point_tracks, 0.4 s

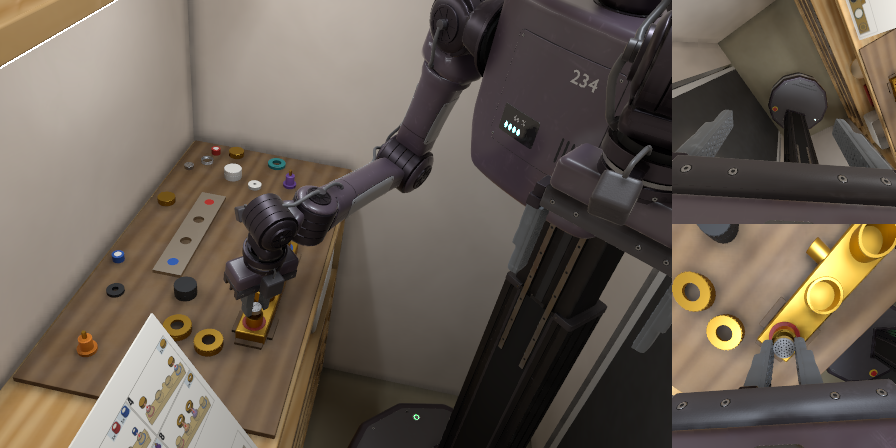R -140 140 986, -20 69 70, 81 -28 51, 22. L 214 62 498, -11 79 61, -69 -50 52, 110. Base. Camera 809, 11 -79 -61
0: (262.3, 259.3, 0.902)
1: (243.6, 308.1, 0.975)
2: (265.1, 299.4, 0.997)
10: (638.4, 179.1, 0.425)
11: (515.2, 254.2, 0.532)
12: (651.8, 337.9, 0.464)
base: (0.000, 0.000, 0.000)

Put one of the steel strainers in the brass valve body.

0: (261.6, 264.2, 0.910)
1: (244.5, 311.7, 0.984)
2: (263.0, 304.2, 1.003)
10: (638.1, 179.2, 0.425)
11: (514.9, 254.2, 0.532)
12: (651.5, 338.0, 0.464)
